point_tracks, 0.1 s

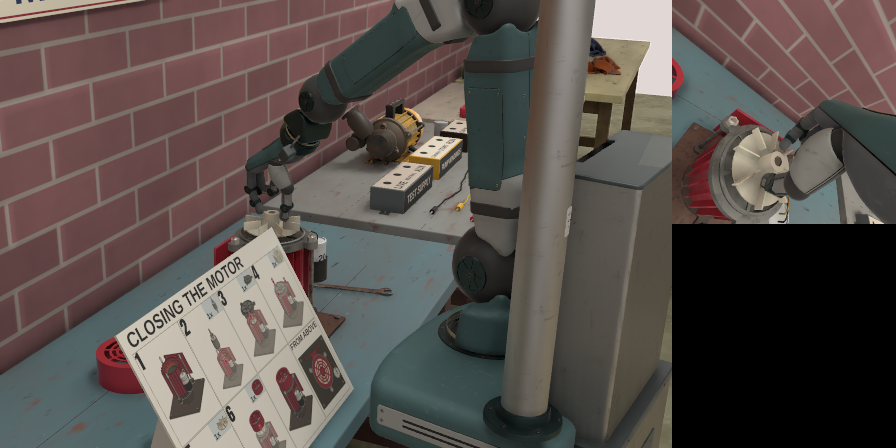R -108 -23 1492, 5 90 43, -80 -22 56, 23, tips 15 20 124, 15 73 125, 7 43 71. Base. Camera 720, 2 -94 -34
0: (264.4, 141.8, 1.441)
1: (280.1, 212.0, 1.480)
2: (260.7, 206.5, 1.504)
3: (0.015, 0.020, 0.124)
4: (0.015, 0.073, 0.125)
5: (0.007, 0.043, 0.071)
base: (0.000, 0.000, 0.000)

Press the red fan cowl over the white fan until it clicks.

0: (263.1, 128.4, 1.425)
1: (278.5, 199.4, 1.468)
2: (256.8, 192.8, 1.493)
3: (0.015, 0.017, 0.124)
4: (0.015, 0.076, 0.125)
5: (0.007, 0.043, 0.074)
